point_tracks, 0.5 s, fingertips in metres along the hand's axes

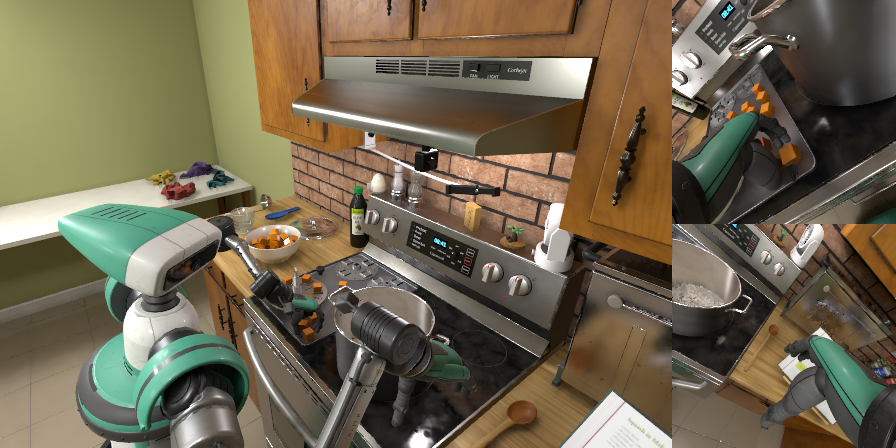R 139 269 597, 3 91 42, 82 -26 51, 96, tips 15 -12 123, 21 106 124, 4 106 125, -13 107 122, -28 104 102. L -81 311 1130, 4 91 42, -85 25 -47, 36, tips 15 -22 124, 23 -72 125, 7 -73 125, -10 -41 66, -21 -39 59. Base. Camera 784, -3 -91 -42
0: (430.7, 336.4, 0.547)
1: (397.2, 416.7, 0.568)
2: (450.0, 379.6, 0.627)
3 thumb: (0.015, -0.012, 0.123)
4 index: (0.021, 0.106, 0.124)
5 middle: (0.004, 0.106, 0.125)
6 ring: (-0.013, 0.107, 0.122)
7 little: (-0.028, 0.104, 0.102)
10: (304.2, 295.5, 1.079)
11: (298.7, 333.2, 1.116)
12: (315.5, 325.9, 1.143)
13 thumb: (0.015, -0.022, 0.124)
14 index: (0.023, -0.072, 0.125)
15 middle: (0.007, -0.073, 0.125)
16 ring: (-0.010, -0.041, 0.066)
17 little: (-0.021, -0.039, 0.059)
base: (0.000, 0.000, 0.000)

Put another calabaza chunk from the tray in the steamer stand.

0: (430.6, 336.3, 0.547)
1: (397.1, 416.6, 0.568)
2: (449.9, 379.5, 0.627)
10: (304.4, 296.4, 1.080)
11: (300.5, 333.3, 1.120)
12: (314.2, 327.3, 1.141)
13 thumb: (0.015, -0.026, 0.124)
14 index: (0.023, -0.066, 0.125)
15 middle: (0.007, -0.066, 0.125)
16 ring: (-0.010, -0.041, 0.065)
